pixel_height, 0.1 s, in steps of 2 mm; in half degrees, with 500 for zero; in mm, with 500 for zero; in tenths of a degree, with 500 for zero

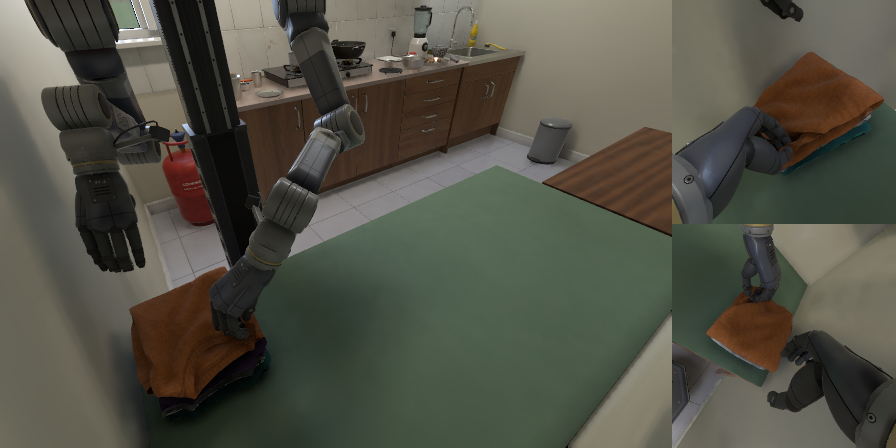R -370 361 408, -19 98 5, 51 14 -85, 59, tips 15 10 124, 21 84 125, 4 85 125, -12 85 122, -27 87 109. L -176 467 334, 0 100 1, 83 0 55, 0, tips 16 -43 121, 21 -58 124, 4 -58 124, -12 -55 122, -27 -57 109. Base. Camera 1354, -1 61 79, 100 2 0

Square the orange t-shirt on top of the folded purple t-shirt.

R132247496500500500501t500500500i500500500m500500500r500500500l500500500 L242316444500500500499t501490496i499507498m500502499r500500500l500500500 B500500500
